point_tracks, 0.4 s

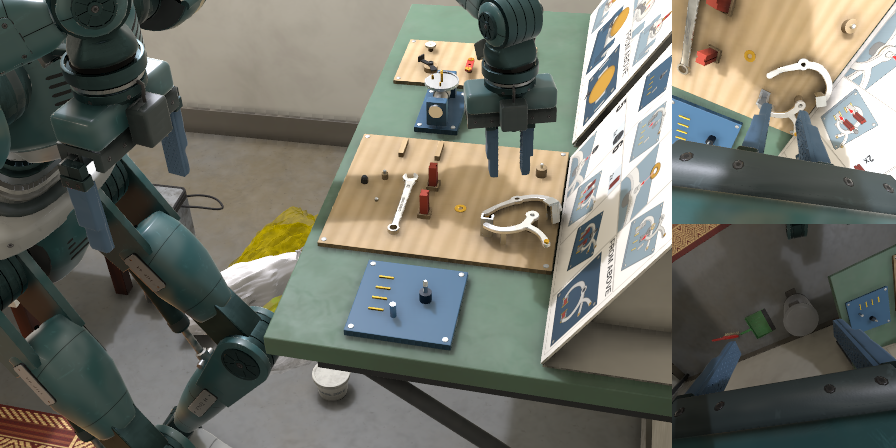R -181 -24 876, 8 77 64, 46 -59 66, 110. L 229 -78 1253, 10 81 58, 100 -8 -6, 30. Base. Camera 1641, -8 -77 -64
0: (109.9, 86.3, 0.800)
1: (95.7, 240.1, 0.833)
2: (179.0, 159.0, 0.919)
10: (508.8, 83.2, 1.183)
11: (527.1, 162.5, 1.251)
12: (489.1, 165.5, 1.255)
base: (0.000, 0.000, 0.000)

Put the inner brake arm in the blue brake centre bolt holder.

10: (526.5, 79.4, 1.222)
11: (543.8, 155.2, 1.293)
12: (515.3, 167.8, 1.274)
